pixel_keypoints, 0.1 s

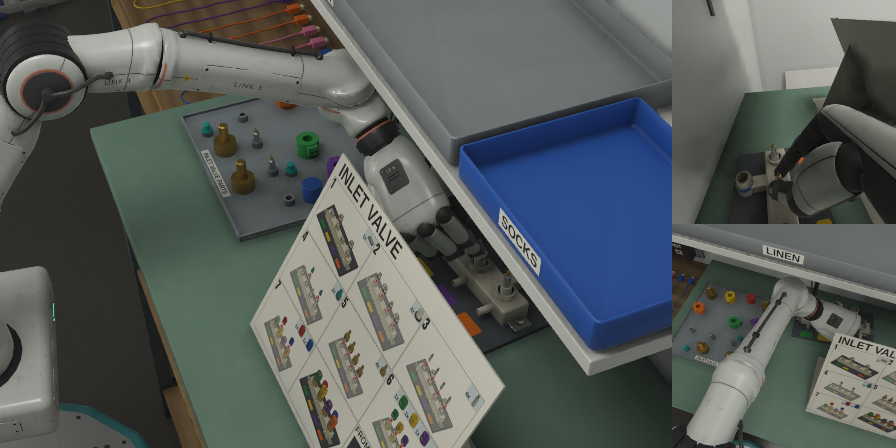R 199 29 1512, 64 56 52, 4 66 -75, 0, tips 22 52 177, 23 78 178, 9 64 89, -14 60 79, -31 59 72. Base. Camera 1130, -3 -74 -68

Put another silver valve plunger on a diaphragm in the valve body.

R594455500639525501641539501t502510497i502489496m500499500r500500500l501500500 B500500500
